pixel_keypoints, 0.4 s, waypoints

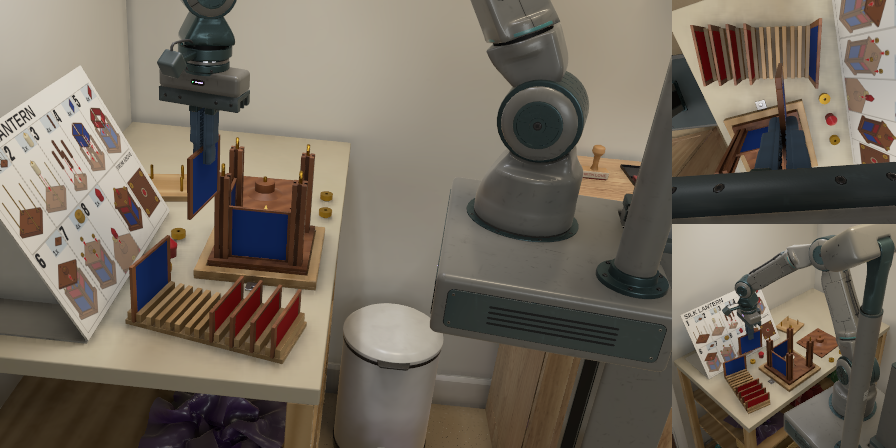R -182 -98 1026, -9 90 44, -97 -18 18, 4. Base. Camera 619, 8 -89 -44

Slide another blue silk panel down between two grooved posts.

R440187559443313557430311555 B500500500
